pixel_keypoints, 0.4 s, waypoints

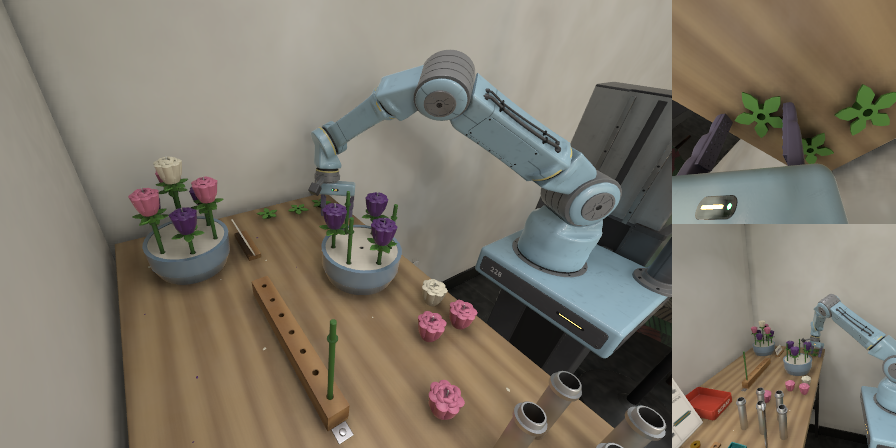R -30 -35 909, -6 94 35, -99 -8 6, 63. Base. Camera 482, 3 -84 -54

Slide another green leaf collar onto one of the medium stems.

R491418501501483502477479501 B500500500
